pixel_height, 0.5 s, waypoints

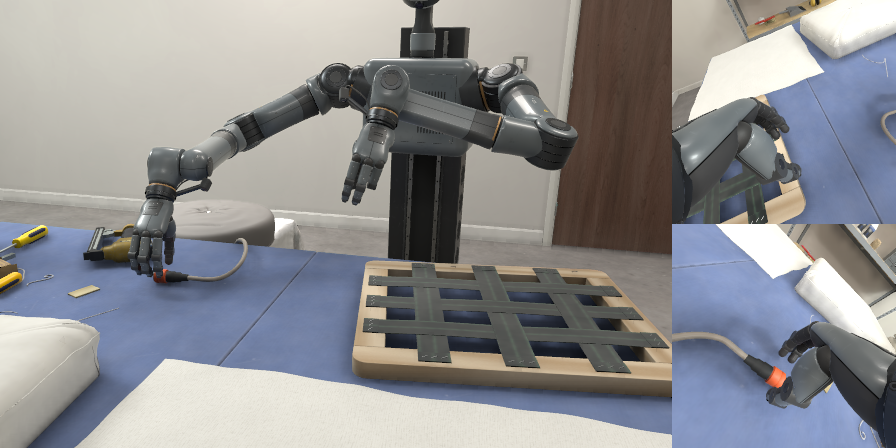R -366 438 1138, 0 100 1, -13 1 -99, 53, tips 17 11 124, 27 81 125, 6 81 125, -16 82 121. L 35 269 1121, -26 95 18, 10 -16 98, 52, tips 17 -12 124, 27 -81 125, 6 -81 125, -13 -40 67. Camera 481, 0 29 96, 100 -1 0

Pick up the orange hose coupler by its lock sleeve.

R162275016500500500456t500517500i499484500m500484500r502483500 L351188212500500500501t500501500i500500500m500500500r500500500
